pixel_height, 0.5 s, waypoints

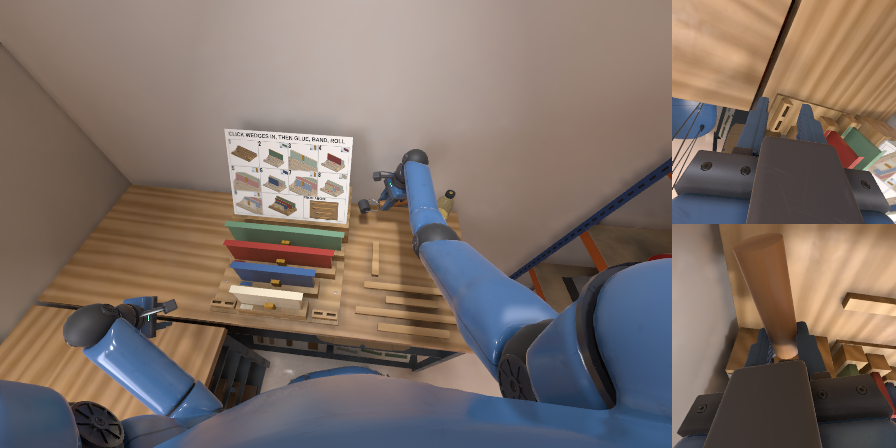R 183 729 619, -28 96 5, 18 10 -98, 30. L -465 697 195, -5 94 34, -15 -34 93, 36. Base. Camera 843, 0 81 58, 100 0 0

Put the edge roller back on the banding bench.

R381210069500500500470 L173319101500500500500 B500500500
